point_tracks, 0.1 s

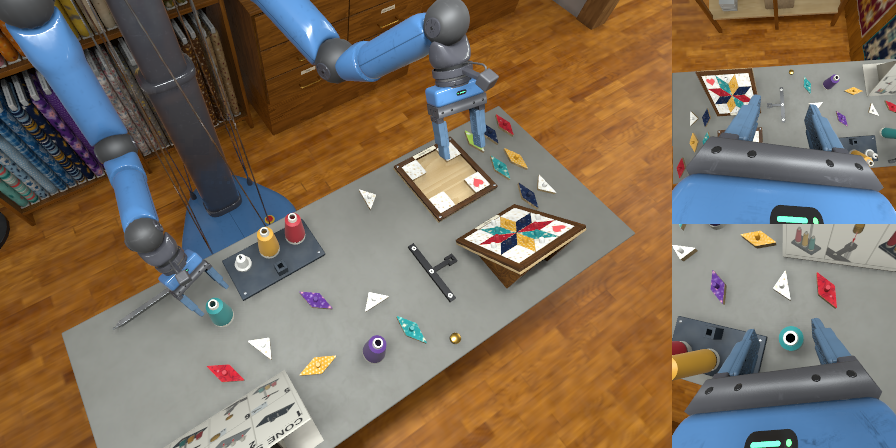R -305 177 1000, 46 69 57, -59 71 -39, 74. L 244 -152 800, 26 85 47, -94 33 -8, 63. Base. Camera 2005, 1 -47 -88
0: (176.0, 265.0, 0.932)
1: (222.8, 281.3, 1.018)
2: (195.4, 311.4, 0.982)
10: (452.9, 82.7, 0.744)
11: (440.9, 151.6, 0.797)
12: (480.1, 138.2, 0.803)
base: (0.000, 0.000, 0.000)

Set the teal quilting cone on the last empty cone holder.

0: (175.7, 267.7, 0.938)
1: (222.0, 284.2, 1.024)
2: (194.3, 313.9, 0.988)
10: (453.0, 82.5, 0.744)
11: (441.0, 151.4, 0.797)
12: (480.1, 137.9, 0.804)
